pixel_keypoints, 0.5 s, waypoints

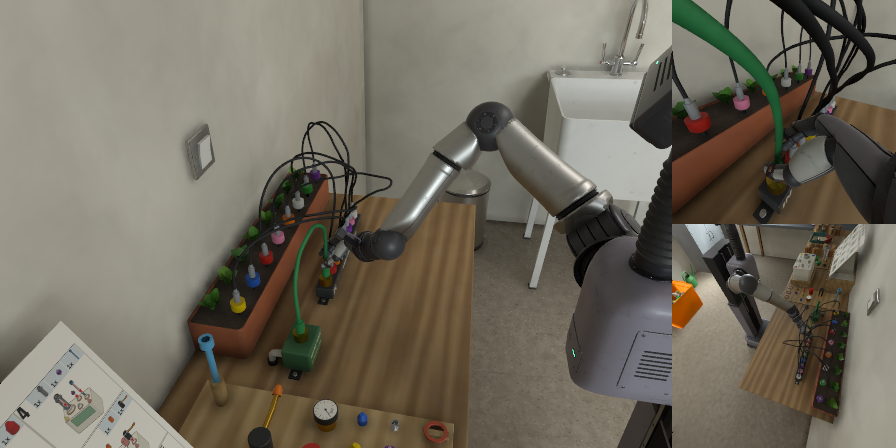R -26 80 1169, -70 59 40, 1 -55 83, 28, tips 12 19 104, 20 59 106, 4 60 105, -8 33 56. Base. Camera 808, -5 -83 -56

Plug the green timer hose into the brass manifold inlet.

R527505496489557502489545489t500508501i500487500m501490500r500500499 B500500500
